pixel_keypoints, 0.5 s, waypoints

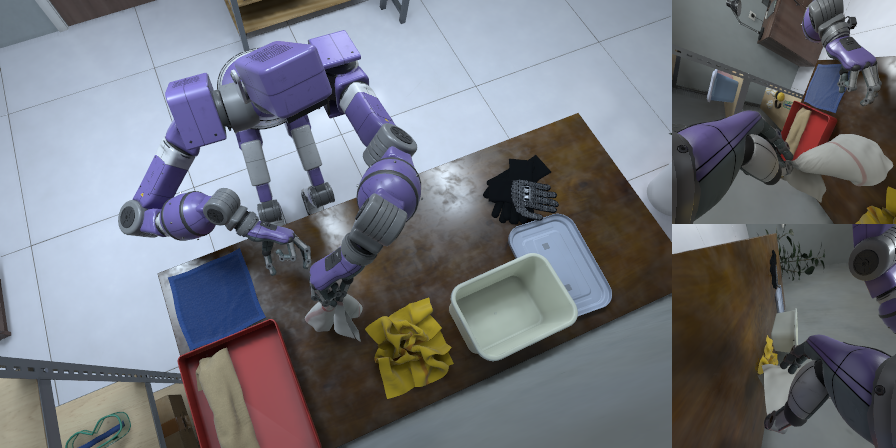R -118 107 1097, 26 91 31, 97 -24 -8, 70, tips 15 4 124, 24 89 126, 6 89 125, -10 40 66. L 2 147 867, 16 75 64, 98 -17 -6, 0, tips 16 -43 122, 23 -57 125, 6 -55 124, -10 -43 56. Base. Camera 1200, 0 -35 -94

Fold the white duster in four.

R426505473427570498461562478t500500500i500500500m500500500r500500500 Lt501492497i499505498m500503499r500500500 B500500500
